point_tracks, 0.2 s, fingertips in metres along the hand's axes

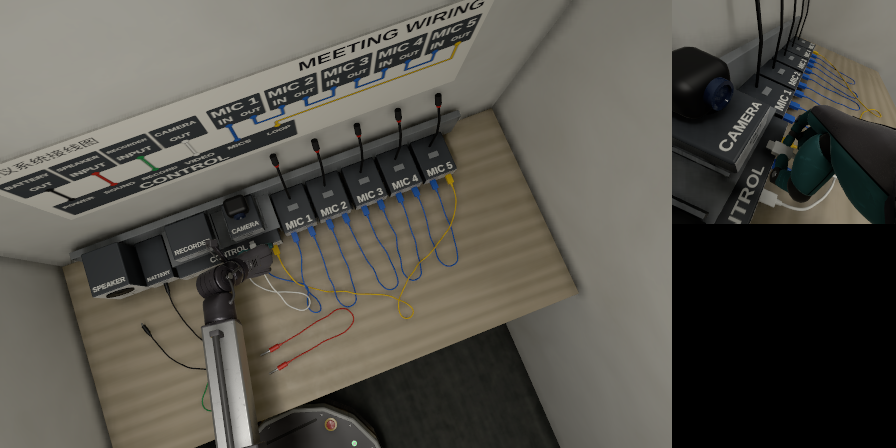R -225 74 1329, -23 -8 97, 93 -30 20, 0, tips 18 34 104, 20 60 104, 7 31 75, -8 29 71, -16 29 62. Base. Camera 1404, 0 -18 -98
0: (256.7, 255.8, 1.213)
1: (250.1, 250.7, 1.327)
2: (257.1, 248.5, 1.331)
3 thumb: (0.018, 0.034, 0.104)
4 index: (0.020, 0.060, 0.104)
5 middle: (0.007, 0.031, 0.075)
6 ring: (-0.008, 0.029, 0.071)
7 little: (-0.016, 0.029, 0.062)
base: (0.000, 0.000, 0.000)

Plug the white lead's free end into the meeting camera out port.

0: (255.8, 253.7, 1.213)
1: (249.4, 249.0, 1.328)
2: (256.4, 246.9, 1.332)
3 thumb: (0.020, 0.050, 0.094)
4 index: (0.022, 0.045, 0.095)
5 middle: (0.007, 0.032, 0.075)
6 ring: (-0.008, 0.029, 0.068)
7 little: (-0.015, 0.029, 0.064)
